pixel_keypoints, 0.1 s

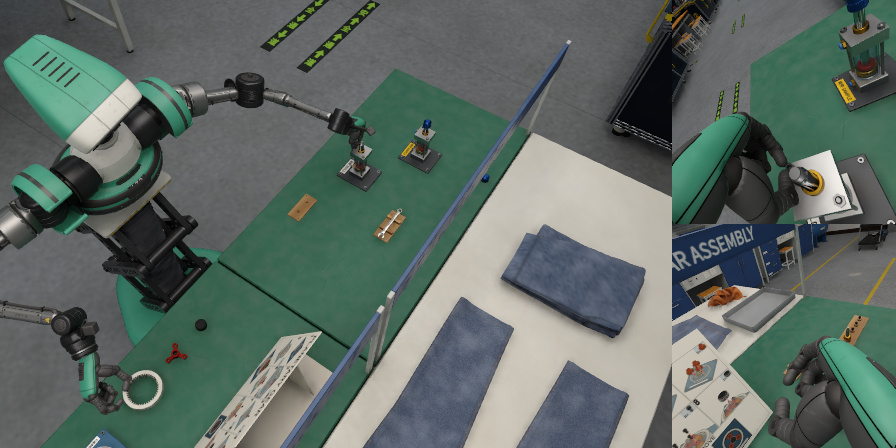R -490 405 1282, 71 52 47, -25 82 -52, 6, tips 17 32 106, 18 62 108, 7 43 74, -9 40 66, -22 39 59. L 77 -282 1906, 7 58 81, -40 76 -51, 0, tips 18 -35 107, 19 -55 108, 7 -44 68, -10 -41 60, -22 -41 55. Base. Camera 1574, 2 -55 -84

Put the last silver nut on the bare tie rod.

R244726500t500500500i500500500m500500500r500500500l500500499 L520340501520381501522375501t500497498i500503499m500500500r500500500l501500500 B500500500
